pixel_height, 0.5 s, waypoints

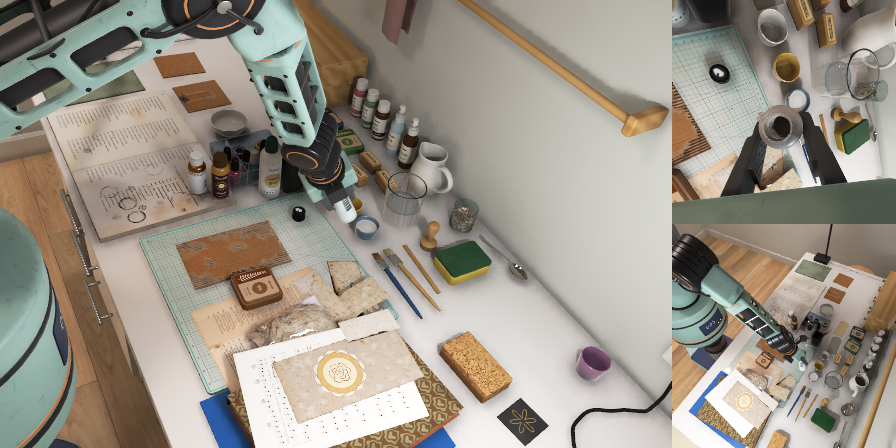R 104 782 847, 33 87 36, 85 -44 29, 34. Camera 883, 8 70 71, 99 -12 0

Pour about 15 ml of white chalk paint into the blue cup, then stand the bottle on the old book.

R265199108511520524490
